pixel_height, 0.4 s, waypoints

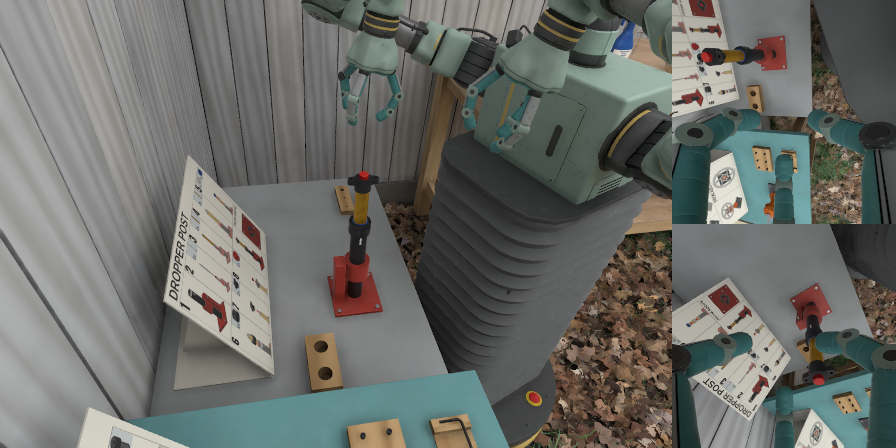R 57 390 773, -16 99 -7, 60 4 -80, 64, tips 0 -40 142, 34 20 142, -34 20 142. L 254 335 613, -29 96 3, 80 23 56, 50, tips 0 33 146, 29 -16 147, -29 -17 146. Base. Camera 799, 2 66 75, 100 -3 0

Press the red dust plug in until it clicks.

R356090419497498513501t500500500i501501500m499501500 L490131464500500500500i501500500m500500500 B500500500
